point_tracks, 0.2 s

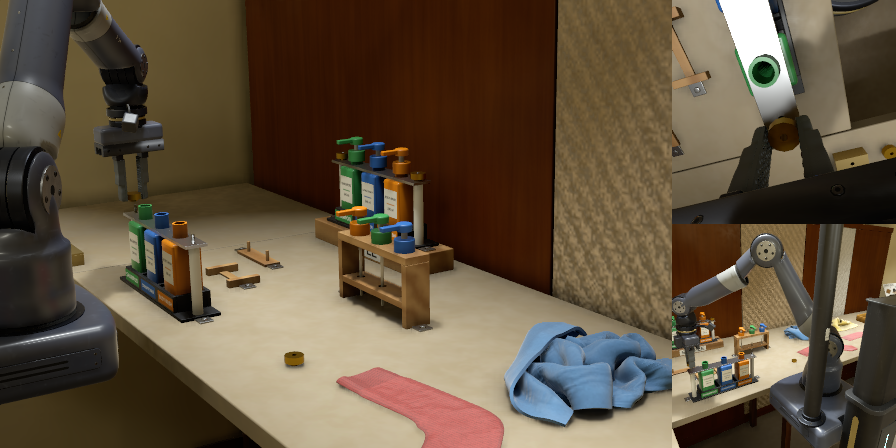R -357 -55 1893, 3 97 24, -86 15 -50, 26. Base. Camera 549, -3 -97 -24
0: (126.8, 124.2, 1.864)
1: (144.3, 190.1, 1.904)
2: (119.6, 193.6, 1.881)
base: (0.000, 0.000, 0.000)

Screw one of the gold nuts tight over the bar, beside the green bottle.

0: (127.4, 124.1, 1.864)
1: (138.4, 190.9, 1.898)
2: (126.8, 192.6, 1.887)
